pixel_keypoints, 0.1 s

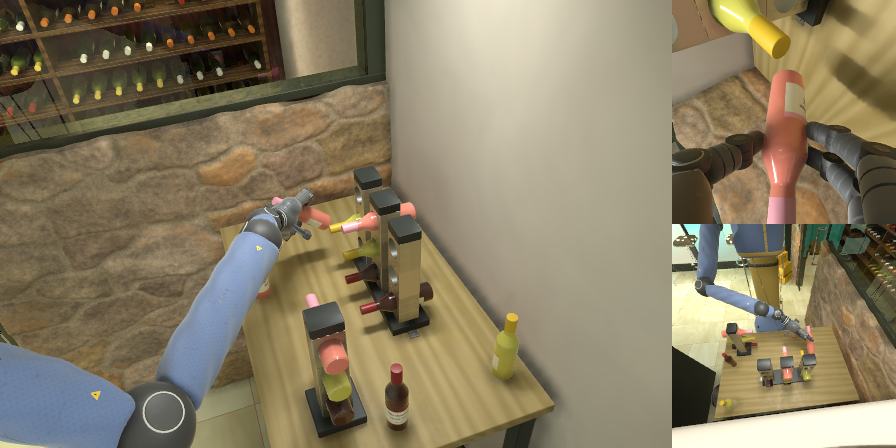R -99 -33 1383, 23 -14 96, -56 79 25, 40, tips 0 -31 176, 15 32 178, -15 30 178. Base. Camera 1010, -8 -79 -61

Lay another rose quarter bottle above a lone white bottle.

R446487494469462491461483492t500520494i500483495m500485496 B500500500
